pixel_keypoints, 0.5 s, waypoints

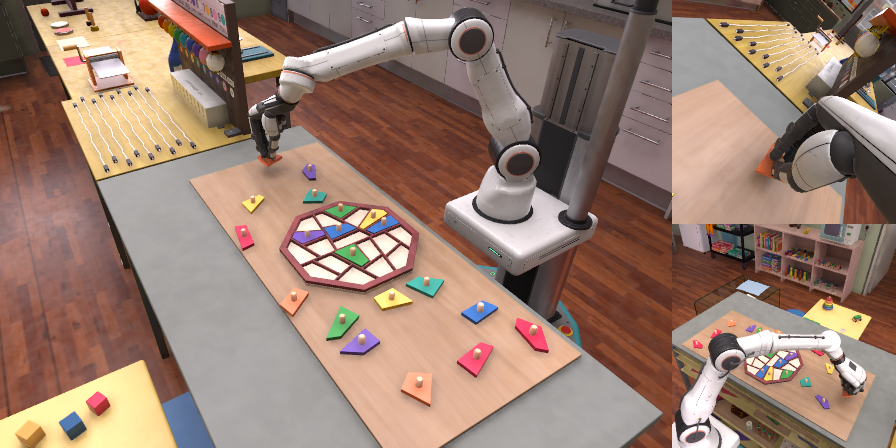R -194 -210 1483, 1 80 60, -68 -43 59, 1, tips 21 55 177, 34 76 179, 9 79 178, -14 58 86, -30 57 78. Base. Camera 797, -1 -80 -60

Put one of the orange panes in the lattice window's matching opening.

R449364395455425403450425397t500505499i500497499m500497499r500500500l501500501 B500500500
